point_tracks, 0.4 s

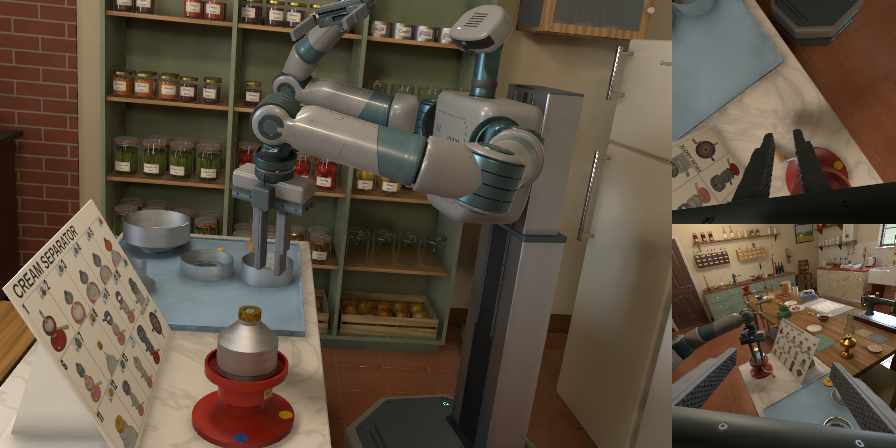R -37 -455 1548, -38 53 -76, -88 5 48, 128. L -113 68 1136, -9 89 45, 91 25 -32, 26. Base. Camera 601, 9 -96 -28
0: (338.6, 13.3, 1.639)
1: (347.3, 21.8, 1.512)
2: (292.4, 34.1, 1.583)
10: (272.2, 199.6, 1.081)
11: (281.2, 266.6, 1.128)
12: (257.5, 259.2, 1.143)
base: (0.000, 0.000, 0.000)

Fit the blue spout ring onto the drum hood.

0: (338.6, 13.4, 1.639)
1: (347.3, 21.8, 1.513)
2: (292.3, 34.1, 1.583)
10: (284.0, 204.2, 1.188)
11: (291.8, 258.0, 1.258)
12: (268.5, 252.4, 1.263)
